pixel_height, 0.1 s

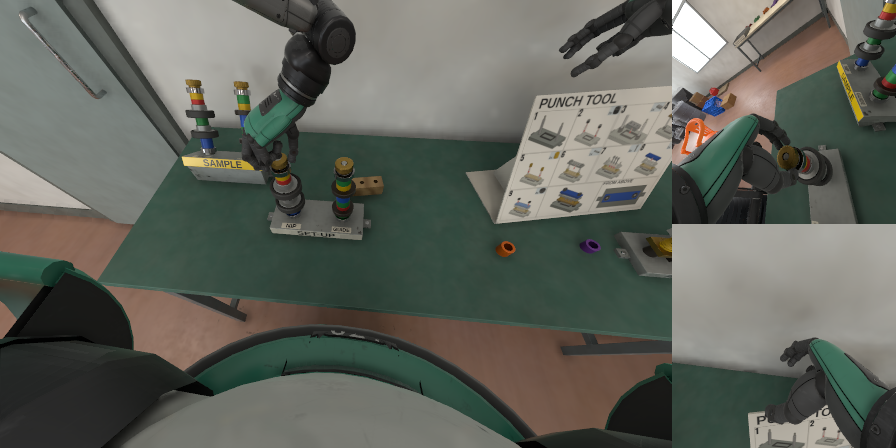R 463 207 501, -48 86 15, 30 0 95, 70, tips 15 4 124, 24 89 125, 6 89 125, -10 40 66, -21 40 59. L -117 306 335, 0 100 0, 95 0 30, 37, tips 15 -21 125, 23 -73 125, 6 -73 125, -9 -40 66, -21 -39 60. Base. Head 8 55. Camera 524, -1 85 52, 100 1 0

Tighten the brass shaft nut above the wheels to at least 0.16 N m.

R575057317t500500500i500500500m500500500r500500499l500500499 L276158218500499500499t500500500i500500500m500501500r500500500l500500499 B500500500
